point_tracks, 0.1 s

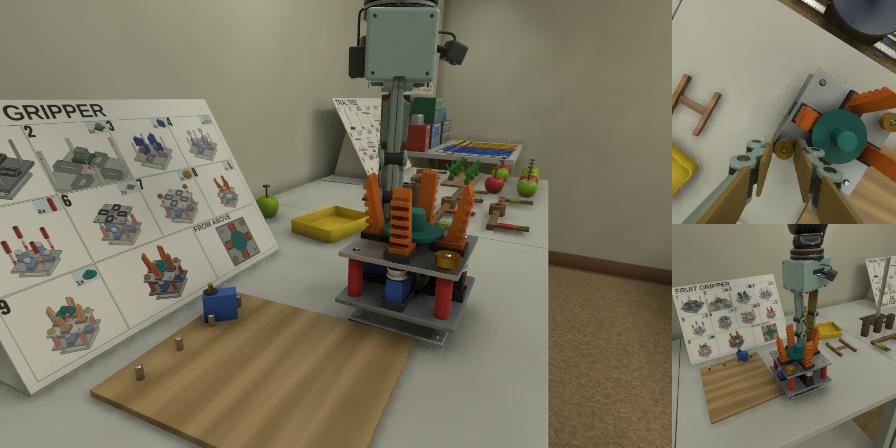R 75 -27 563, -2 95 31, -8 30 -95, 31. Base. Camera 278, 2 -95 -31
0: (392.8, 116.6, 0.526)
1: (386.7, 199.7, 0.587)
2: (388.6, 209.0, 0.538)
base: (0.000, 0.000, 0.000)

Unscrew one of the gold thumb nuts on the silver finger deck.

0: (392.8, 116.4, 0.526)
1: (387.1, 202.2, 0.572)
2: (388.1, 205.9, 0.553)
